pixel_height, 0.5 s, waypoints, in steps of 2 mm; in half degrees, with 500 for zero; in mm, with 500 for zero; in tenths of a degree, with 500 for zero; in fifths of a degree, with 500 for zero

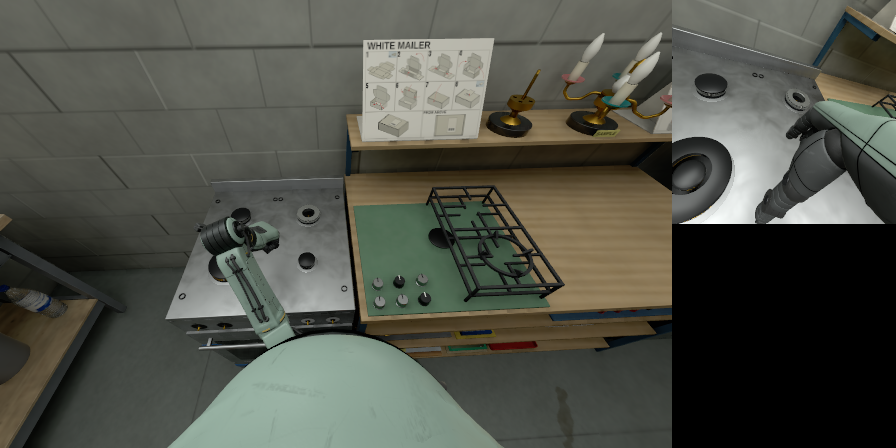R -248 652 429, -20 98 -1, 48 10 87, 75, tips 20 -9 149, 20 119 150, 8 53 90, -13 48 80. Base. Head -1 50. Camera 1641, 0 77 64, 100 0 0

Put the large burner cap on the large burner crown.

R319239496500483500501t500500500i500502500m500500500r500500500 B500500500
